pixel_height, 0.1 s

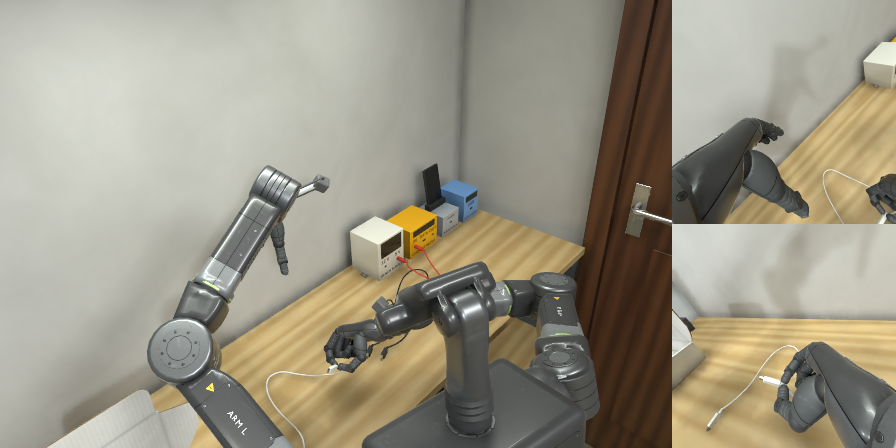R -69 918 909, -48 69 -54, -73 3 68, 0, tips 17 36 106, 19 53 108, 7 44 63, -10 42 56, -22 42 51. L -180 649 966, 0 100 0, 54 0 -84, 96, tips 15 12 123, 21 -106 124, 4 -106 125, -13 -107 122, -28 -104 102. Base. Camera 1012, -4 52 86, 100 7 0

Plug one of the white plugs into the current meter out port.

R339358098493517506500t501506496i501493495m500500500r500500500l501499501 L270255364 B500500500
